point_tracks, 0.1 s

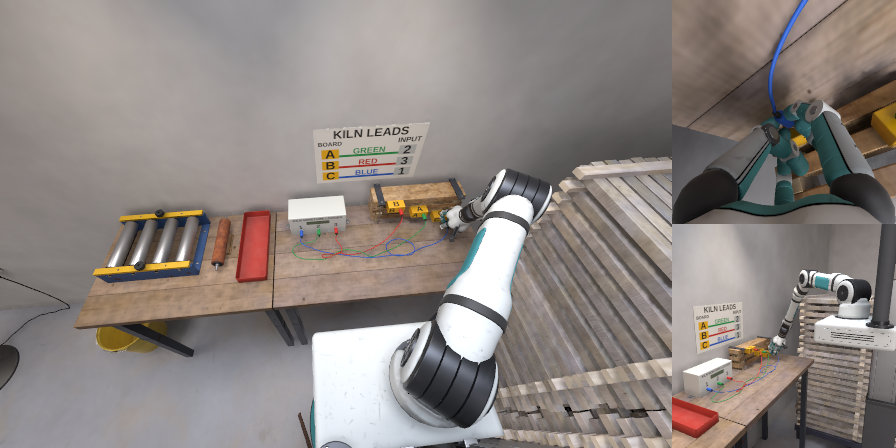R 489 1 1158, -5 22 98, -11 -97 21, 32, tips 0 28 100, 13 -5 145, 13 18 147, -13 18 147, -12 -5 145. Base. Camera 975, 0 -59 -81
0: (460.8, 216.5, 1.041)
1: (447.9, 229.0, 1.153)
2: (445.6, 217.4, 1.164)
3: (0.000, 0.028, 0.100)
4: (0.013, -0.005, 0.145)
5: (0.013, 0.018, 0.147)
6: (-0.013, 0.018, 0.147)
7: (-0.012, -0.005, 0.145)
base: (0.000, 0.000, 0.000)

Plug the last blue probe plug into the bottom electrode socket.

0: (460.7, 216.1, 1.042)
1: (447.8, 228.4, 1.153)
2: (445.5, 216.9, 1.164)
3: (0.000, 0.027, 0.099)
4: (0.019, -0.007, 0.145)
7: (-0.018, -0.007, 0.145)
